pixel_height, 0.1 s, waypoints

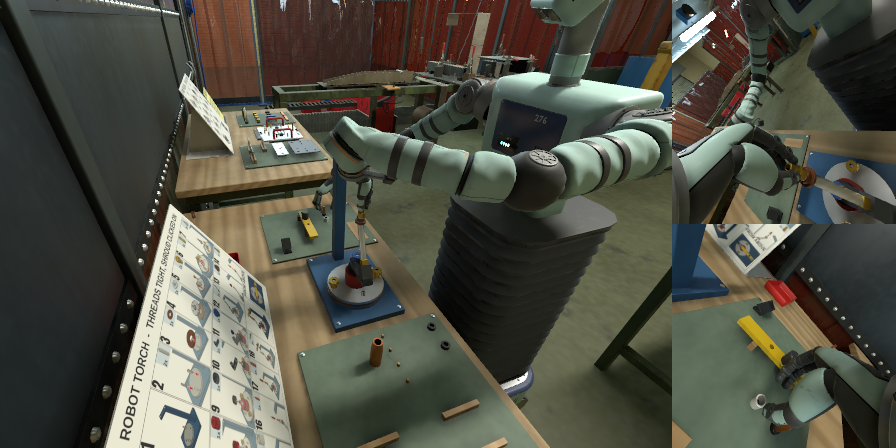R -27 566 973, 0 100 0, -94 0 -34, 29, tips 13 18 104, 20 60 105, 6 60 105. L 64 352 616, -1 100 1, -29 1 -96, 5, tips 13 -29 104, 21 -47 105, 6 -48 105. Base. Camera 624, 1 55 84, 100 -1 0

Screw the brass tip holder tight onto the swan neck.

R325207058500500500501t500500500 L361205272500426498513t500505500i500492500m500493500 B500500500
